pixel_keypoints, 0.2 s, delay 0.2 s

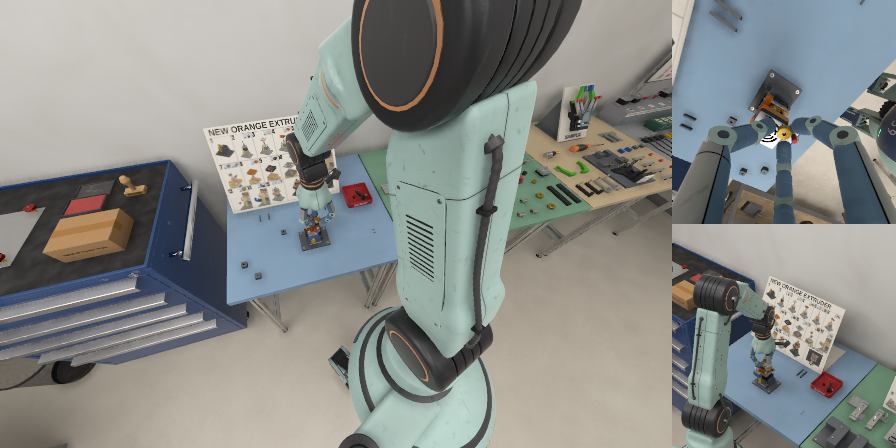R -58 -17 673, 0 57 82, 33 77 -54, 23, tips 0 -19 147, 17 9 146, -17 10 146. Base. Camera 678, 0 -58 -82

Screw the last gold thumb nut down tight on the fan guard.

R477449500478484496482496504t500505500i496498500m504498500 B500500500
